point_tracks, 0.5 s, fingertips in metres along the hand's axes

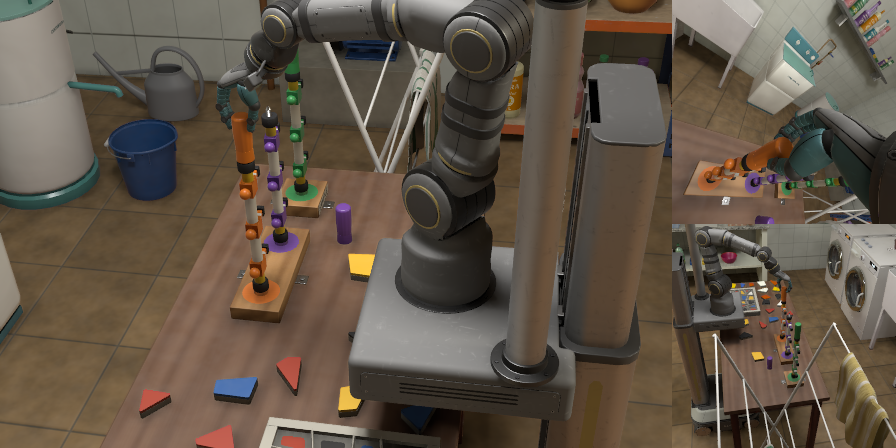R -146 -157 1438, 5 81 58, -79 -32 52, 21, tips 12 23 104, 21 56 105, 7 57 105. Base. Camera 1069, -4 -81 -58
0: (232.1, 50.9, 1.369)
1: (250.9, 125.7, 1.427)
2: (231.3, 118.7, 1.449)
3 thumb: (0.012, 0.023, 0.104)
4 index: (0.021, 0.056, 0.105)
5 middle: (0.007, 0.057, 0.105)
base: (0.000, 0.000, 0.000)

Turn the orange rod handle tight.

0: (231.9, 51.1, 1.369)
1: (237.9, 126.5, 1.428)
2: (242.6, 118.3, 1.449)
3 thumb: (0.017, 0.054, 0.089)
4 index: (0.018, 0.041, 0.100)
5 middle: (0.004, 0.039, 0.097)
